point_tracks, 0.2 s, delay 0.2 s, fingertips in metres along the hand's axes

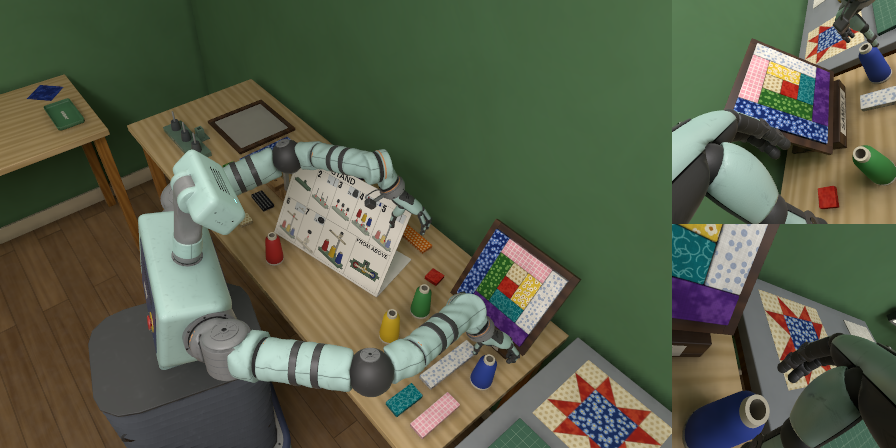R 385 321 1286, 0 69 72, 98 16 -14, 67, tips 12 -1 105, 20 79 106, 5 79 105. L 187 8 1363, -1 69 73, -98 -16 14, 67, tips 13 1 105, 20 -79 106, 5 -79 105. Base. Camera 1287, 1 -69 -72
0: (503.1, 326.6, 1.199)
1: (473.5, 350.1, 1.292)
2: (509.7, 356.9, 1.280)
3 thumb: (0.012, -0.001, 0.105)
4 index: (0.020, 0.079, 0.106)
5 middle: (0.005, 0.079, 0.105)
10: (412.3, 192.6, 1.276)
11: (390.3, 223.4, 1.369)
12: (423.5, 228.8, 1.357)
13 thumb: (0.013, 0.001, 0.105)
14 index: (0.020, -0.079, 0.106)
15 middle: (0.005, -0.079, 0.105)
base: (0.000, 0.000, 0.000)

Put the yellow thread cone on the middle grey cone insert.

0: (503.0, 326.6, 1.200)
1: (473.5, 350.1, 1.292)
2: (509.7, 356.9, 1.280)
3 thumb: (0.013, 0.000, 0.105)
4 index: (0.020, 0.079, 0.105)
10: (406.8, 232.3, 1.277)
11: (385.4, 260.5, 1.371)
12: (418.5, 266.2, 1.358)
